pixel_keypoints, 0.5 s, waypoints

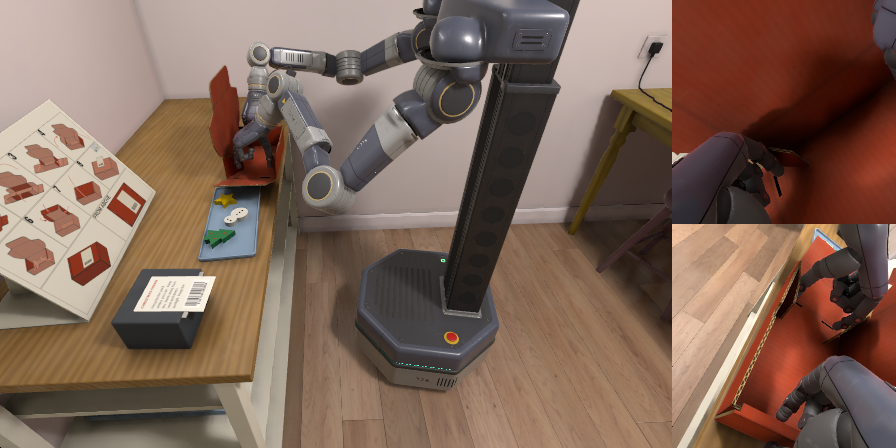R -226 -279 1171, 2 68 74, -11 73 -67, 10, tips 15 29 124, 15 64 125, 6 44 74, -10 40 64, -21 39 60. L -230 -170 1027, 4 78 62, 100 -4 -1, 48, tips 13 -4 125, 15 -90 125, 7 -44 74, -10 -40 66, -22 -39 60. Base. Camera 1310, -2 -78 -63

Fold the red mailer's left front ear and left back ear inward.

R422322507431368506429376507t500501500i500500500m500499500r499502510l500500500 L411345516432404515406405515t503501499i500500500m500500500r500500499l501501500 B500500500
